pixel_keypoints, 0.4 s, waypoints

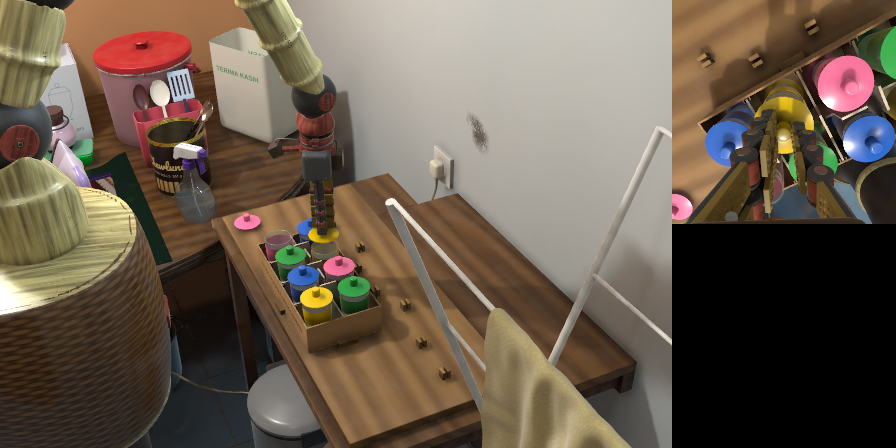R -27 -2 1652, 5 83 56, -7 56 -83, 13. Base. Camera 1085, -5 -83 -56

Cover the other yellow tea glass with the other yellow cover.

R482422501486494499486505502 B500500500
